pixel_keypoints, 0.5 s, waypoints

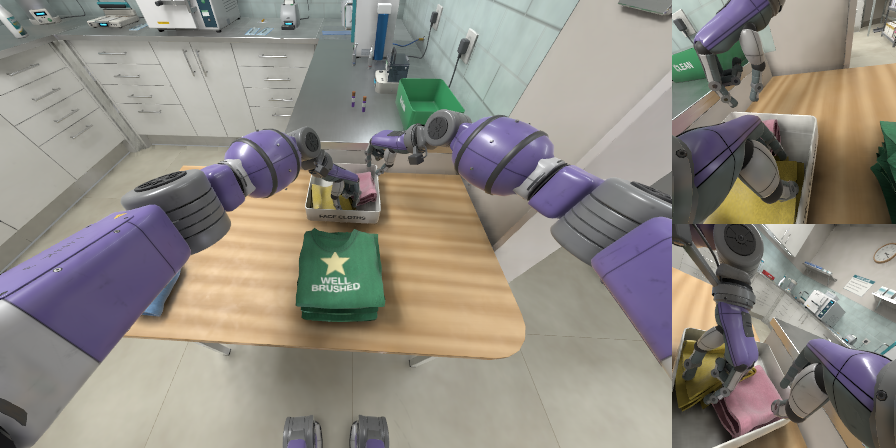R 108 -162 636, -17 47 87, -69 -69 23, 10, tips 15 29 124, 15 65 126, 7 43 74, -10 40 66. L 33 -52 649, 9 81 59, -83 38 -41, 21, tips 15 -22 124, 15 -72 126, 6 -43 74, -10 -40 66. Base. Head 0 52. Camera 1311, 0 -62 -78

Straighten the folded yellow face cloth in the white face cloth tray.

R553362500542420498532408502t500500500i500500500m500500499r500500499 L507418513503479509517471514t501501500i500500500m500500499r500500501 B500500500
